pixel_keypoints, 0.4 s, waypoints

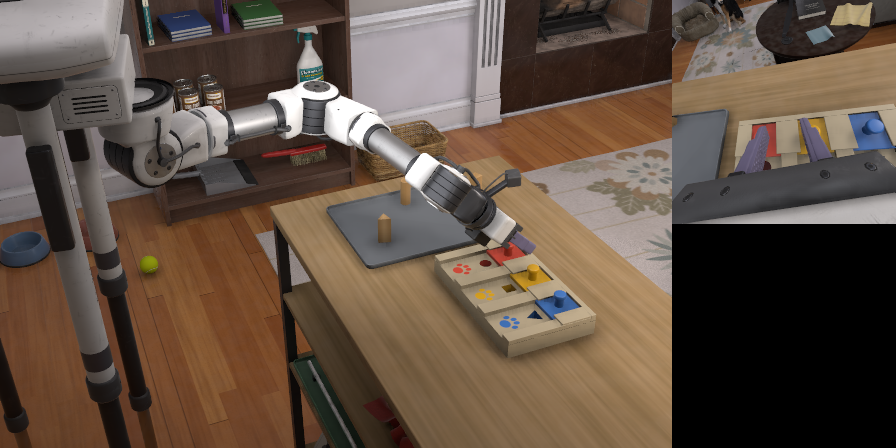R 335 29 1573, 68 39 63, 45 46 -77, 44. Base. Camera 966, -4 -85 -53

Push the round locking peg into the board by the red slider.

R596429566622458562642480565 B500500500
